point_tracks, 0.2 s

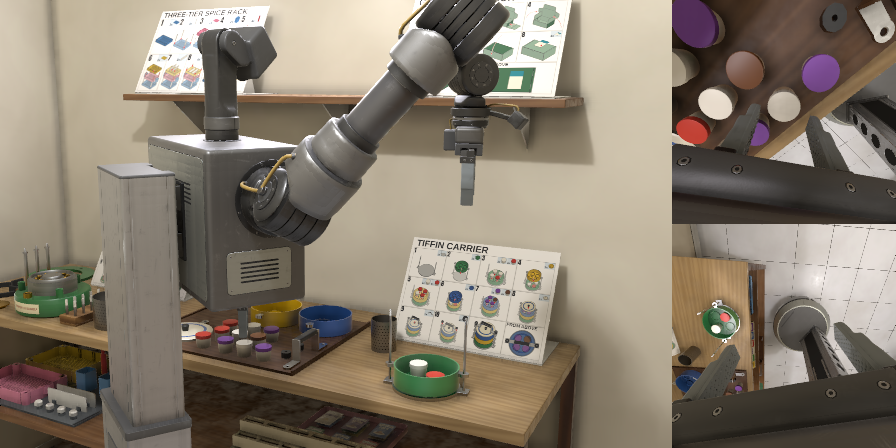R 236 -55 1341, 0 98 19, -20 19 -96, 110. L -239 271 1943, 0 98 19, 7 18 -98, 54. Camera 715, 0 -98 -19
0: (469.3, 124.9, 1.318)
1: (467.7, 187.3, 1.403)
2: (465.7, 198.1, 1.278)
10: (241.6, 282.9, 1.920)
11: (241.9, 332.4, 1.906)
12: (243.4, 323.2, 1.979)

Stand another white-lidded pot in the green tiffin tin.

0: (469.3, 124.9, 1.318)
1: (467.7, 187.2, 1.404)
2: (465.7, 198.0, 1.278)
10: (242.0, 286.7, 1.922)
11: (242.3, 336.2, 1.908)
12: (243.8, 326.8, 1.981)
